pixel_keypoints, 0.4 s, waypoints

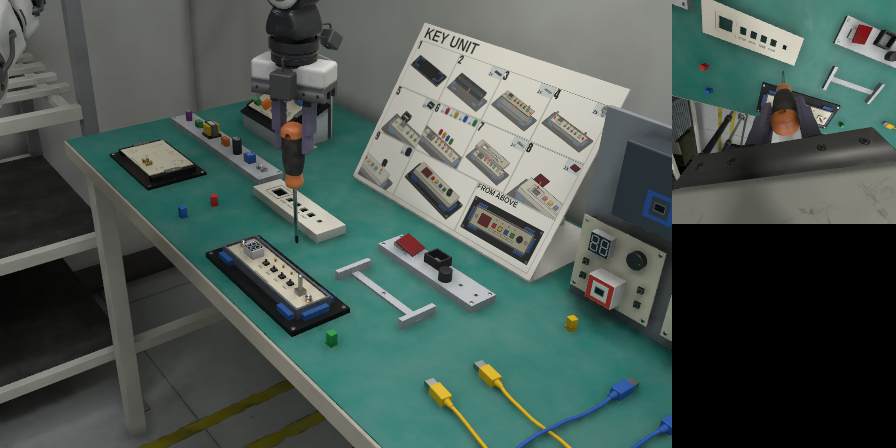R -60 -118 1076, -3 88 48, 92 21 -33, 32. Base. Camera 602, 2 -87 -49

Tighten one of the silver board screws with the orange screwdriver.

R456259497443374500473382501 B500500500
